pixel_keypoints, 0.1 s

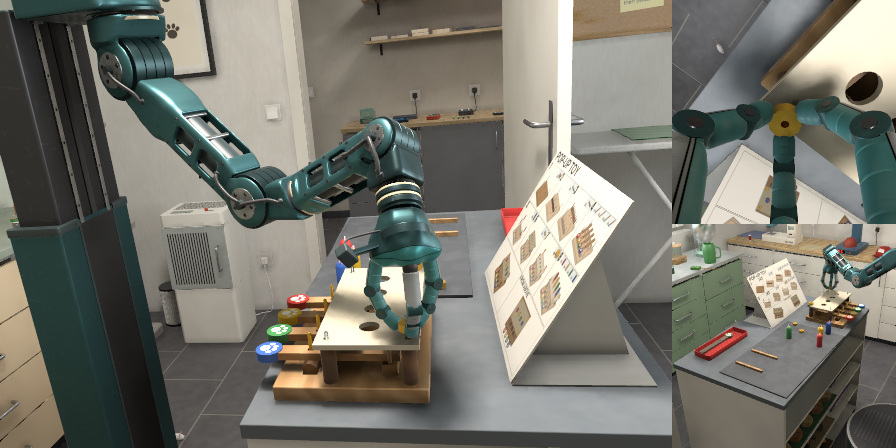R 99 132 752, 10 96 28, -6 -27 96, 20, tips 0 -18 152, 17 10 152, -15 8 152. Base. Camera 466, -10 -96 -28

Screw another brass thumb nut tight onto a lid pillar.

R566525502573655512569643493t500508497i488492494m510496495 B500500500
